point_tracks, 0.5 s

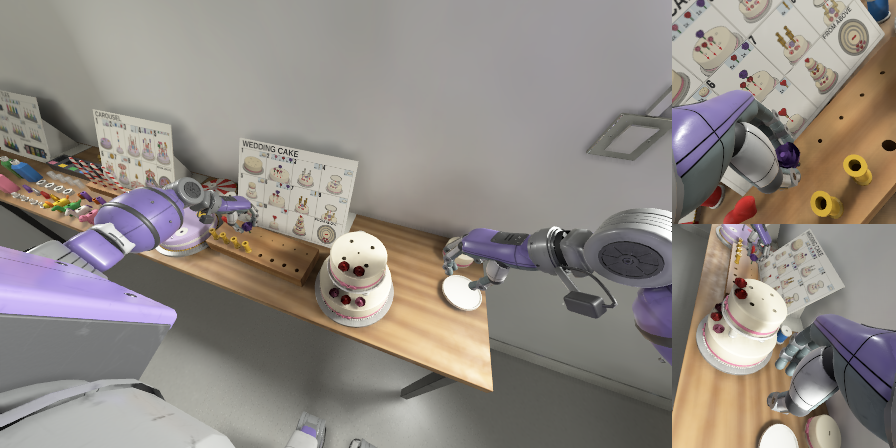R 247 101 434, -1 67 75, -64 -58 51, 30, tips 15 24 125, 23 69 125, 6 70 125, -10 40 66. L -294 6 739, 0 67 75, -66 56 -50, 28, tips 15 -24 124, 24 -67 125, 6 -67 125, -10 -41 60. Base. Head 20 48. Camera 636, 0 -67 -74
0: (495.6, 236.3, 0.345)
1: (474.6, 284.1, 0.422)
2: (450.5, 266.1, 0.447)
3: (0.015, 0.024, 0.125)
4: (0.023, 0.069, 0.125)
5: (0.006, 0.070, 0.125)
6: (-0.010, 0.040, 0.066)
10: (233.7, 197.3, 0.649)
11: (239.6, 228.8, 0.727)
12: (252.1, 220.7, 0.751)
13: (0.015, -0.024, 0.124)
14: (0.024, -0.067, 0.125)
15: (0.006, -0.067, 0.125)
16: (-0.010, -0.041, 0.060)
base: (0.000, 0.000, 0.000)
head: (0.351, 0.839)

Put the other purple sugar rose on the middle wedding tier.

0: (495.8, 236.6, 0.345)
1: (474.7, 284.3, 0.421)
2: (450.7, 266.3, 0.447)
10: (231.5, 172.1, 0.565)
11: (240.6, 209.5, 0.646)
12: (250.4, 203.6, 0.663)
13: (0.016, -0.036, 0.122)
14: (0.023, -0.060, 0.124)
15: (0.006, -0.062, 0.124)
16: (-0.010, -0.042, 0.057)
